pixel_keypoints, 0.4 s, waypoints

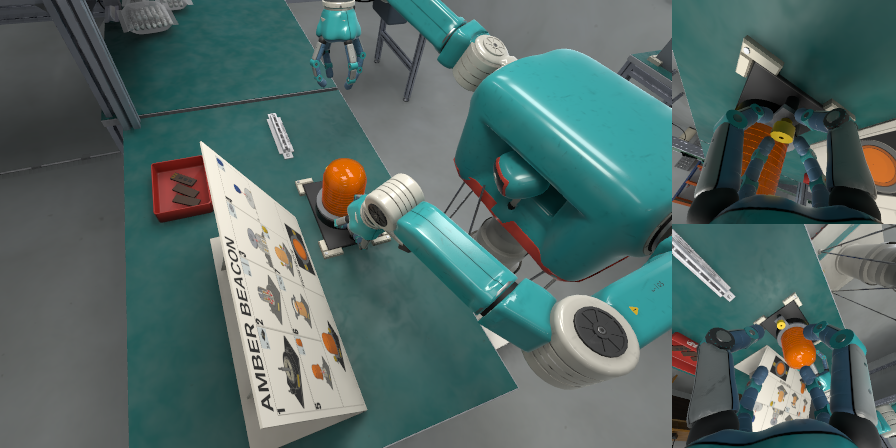R 6 -305 724, 1 75 66, 50 57 -65, 60, tips 0 -37 123, 36 0 123, 0 36 123, -36 0 123. L 42 0 735, -22 15 96, 9 99 -14, 37, tips 0 25 123, 25 0 123, 0 -25 123, -25 0 124. Camera 1398, 7 -59 -81

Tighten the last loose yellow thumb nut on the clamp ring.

R502182500491272503513291497t500500500i500500500m500501500r500500500 L537482501523515503515482498t500500500i500500499m500500500r500500500
